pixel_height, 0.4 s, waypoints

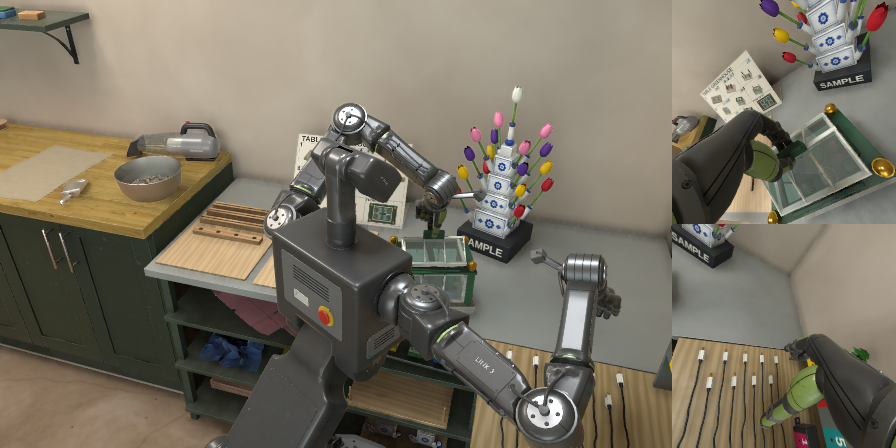R 515 811 899, 0 100 0, 74 0 67, 96, tips 15 -12 123, 21 106 124, 4 106 125, -13 107 122, -28 104 102. L 262 836 1298, -2 100 2, -2 2 -100, 9, tips 16 -34 124, 24 -59 125, 7 -59 125, -10 -43 56, -22 -42 51. Base. Camera 1065, -1 53 85, 100 1 0

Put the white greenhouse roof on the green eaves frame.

R580321254t500500500 L432234217500500500491t501497499i500502500m499502499r500500500l501501501
